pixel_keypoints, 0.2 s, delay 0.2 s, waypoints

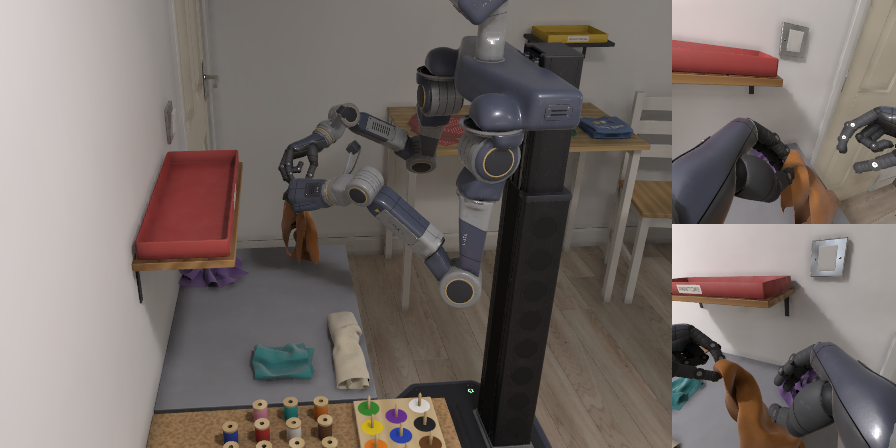R -95 -113 1800, -5 95 -29, -96 -13 -23, 22, tips 15 28 124, 24 64 125, 7 65 125, -10 40 65, -21 39 59. L -85 -60 1694, -18 26 95, 98 16 14, 0, tips 16 -44 122, 23 -59 125, 6 -53 124, -10 -43 56, -22 -41 51. Base. Camera 942, 0 -90 -44

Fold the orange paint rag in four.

R465372504473437505452433504t500494500i500507500m500506500r500500501l500500500 L471429496467459494459457494t503479490i498513495m499509495r500500500l500500500 B500500500
